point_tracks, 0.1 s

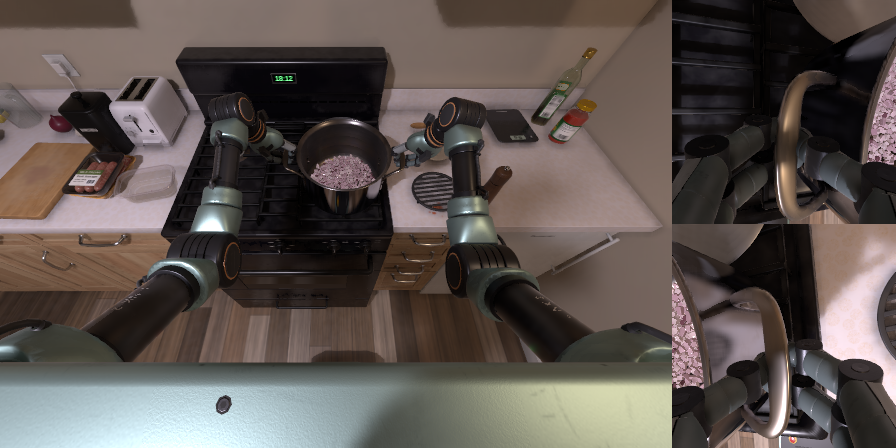R 193 -185 757, -29 16 94, 94 21 25, 0, tips 0 -12 143, 12 -3 143, -12 -8 141. L -147 -196 766, 32 18 93, 94 -15 -29, 0, tips 0 11 144, 12 2 144, -12 7 141. Base. Head 0 57. Camera 1640, 0 -54 -84
0: (425.9, 141.7, 0.644)
1: (397.5, 159.4, 0.754)
2: (403.5, 161.3, 0.759)
3: (0.000, -0.012, 0.143)
4: (0.012, -0.003, 0.143)
5: (-0.012, -0.008, 0.141)
10: (262.6, 137.8, 0.654)
11: (288.9, 156.6, 0.763)
12: (282.9, 158.1, 0.769)
13: (0.000, 0.011, 0.144)
14: (0.012, 0.002, 0.144)
15: (-0.012, 0.007, 0.141)
base: (0.000, 0.000, 0.000)
head: (0.000, 0.998)

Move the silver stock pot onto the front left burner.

0: (431.1, 133.4, 0.621)
1: (401.1, 152.5, 0.732)
2: (407.2, 154.4, 0.737)
3: (0.000, 0.013, 0.129)
4: (0.012, -0.019, 0.133)
5: (-0.012, -0.018, 0.135)
10: (257.6, 129.1, 0.631)
11: (285.4, 149.4, 0.740)
12: (279.3, 150.9, 0.746)
13: (0.000, -0.014, 0.129)
14: (0.012, 0.020, 0.133)
15: (-0.012, 0.017, 0.134)
